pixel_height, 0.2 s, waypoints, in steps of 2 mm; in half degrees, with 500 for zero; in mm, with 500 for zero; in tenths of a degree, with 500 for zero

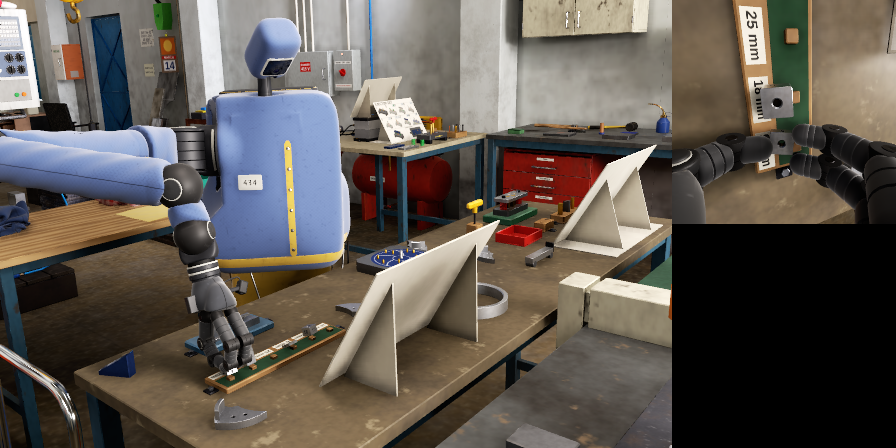R -228 574 1133, 21 95 -25, 61 -32 -72, 16, tips 0 -22 159, 15 17 161, -15 17 161. Base. Camera 1460, -1 25 97, 100 4 0

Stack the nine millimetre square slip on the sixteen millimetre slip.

R227362449500500500485t500507497i500494498m500496498
